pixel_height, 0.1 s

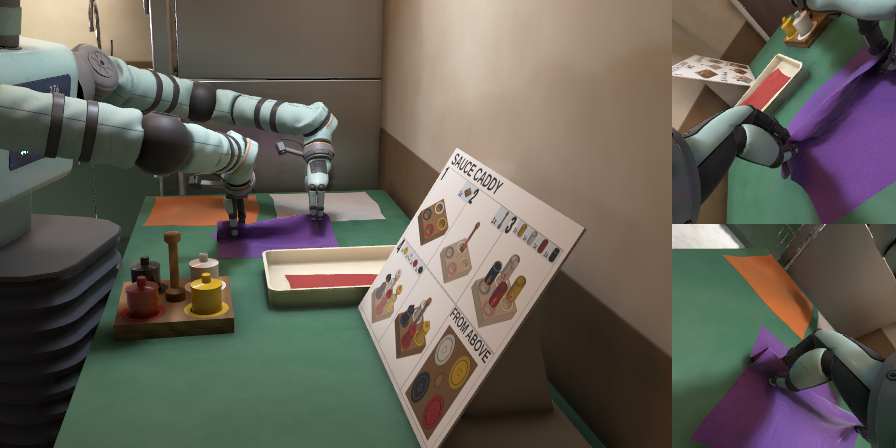R -199 451 1420, 0 100 1, -6 -1 100, 0, tips 13 28 106, 18 40 105, 2 39 106. L -38 428 1452, 0 100 -1, -14 1 99, 0, tips 17 -35 103, 18 -48 103, 5 -38 105. Base. Camera 483, 0 29 96, 100 -1 0

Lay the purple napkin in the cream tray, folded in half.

R234219053500500500500t502522492i498487495m502493496 L314207071500500500500t498487495i500506498m500507496 B500500500
